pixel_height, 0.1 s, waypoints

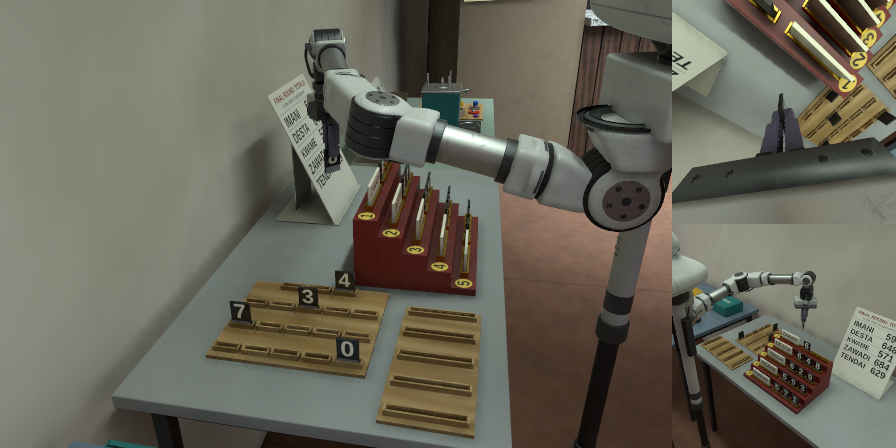R -25 390 1209, 0 100 -1, 59 0 -81, 5. Base. Camera 664, -2 43 90, 100 4 0

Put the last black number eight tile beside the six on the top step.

R344131296501475499495
